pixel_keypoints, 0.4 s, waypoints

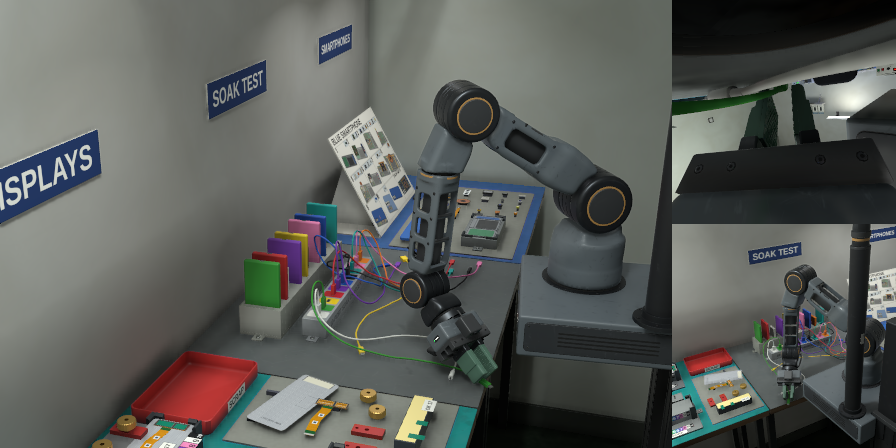R 262 262 1570, 51 77 -39, 77 -21 60, 18. Base. Camera 802, 0 -94 -34

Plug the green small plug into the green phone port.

R607640501640724505647718498 B500500500
